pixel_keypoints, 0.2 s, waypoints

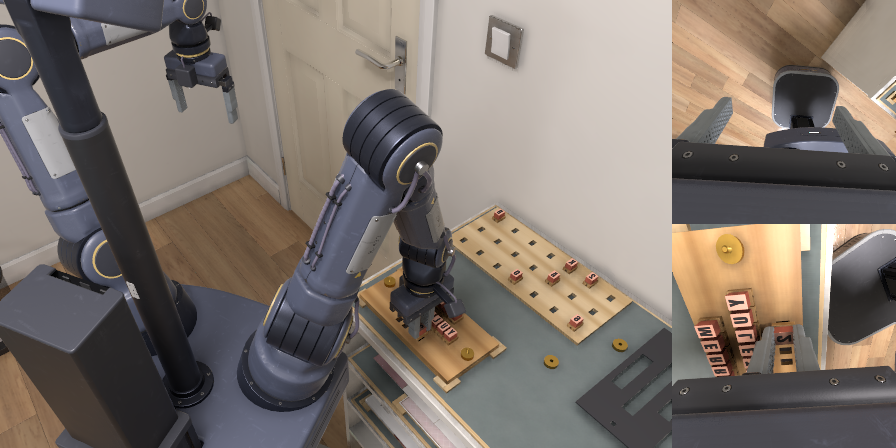R 157 192 1133, 6 73 68, -81 43 -40, 19. L -258 -227 1214, 5 73 68, 91 25 -33, 110. Base. Camera 984, -5 -73 -68

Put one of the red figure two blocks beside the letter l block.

R586591502587649499578658505 L358247500 B500500500
